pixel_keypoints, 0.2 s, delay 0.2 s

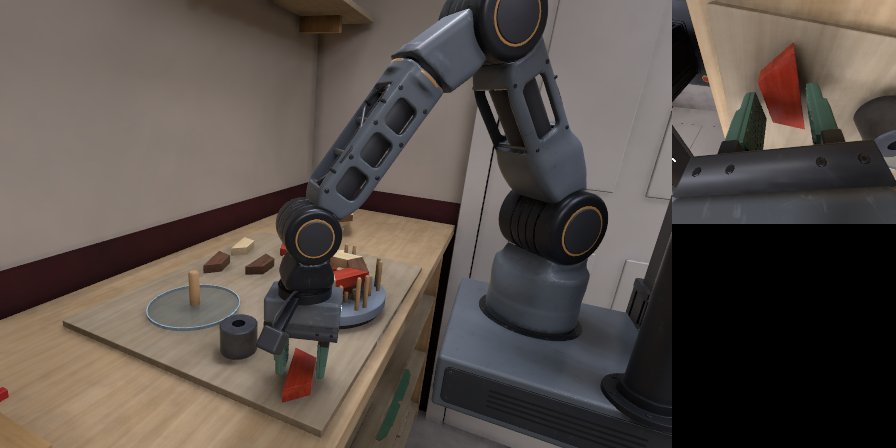R -47 187 517, -6 96 28, -99 -8 6, 43. Base. Camera 373, 7 -96 -29

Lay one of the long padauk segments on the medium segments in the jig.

R468597504474715508456712503 B500500500
